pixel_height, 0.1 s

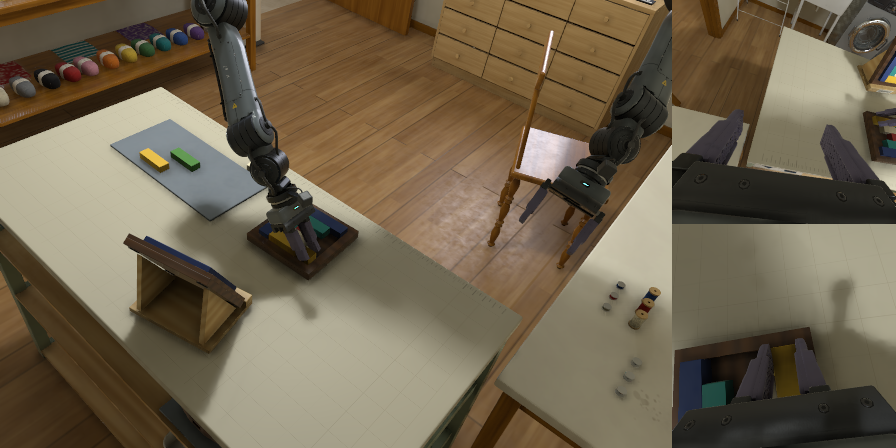R 24 892 868, 46 81 -37, -61 -1 -79, 28. L 475 687 760, -54 64 -54, -77 -13 62, 94. Base. Camera 939, 7 68 73, 100 -10 0

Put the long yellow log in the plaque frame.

R306250045500500500472 L548231252 B500500500
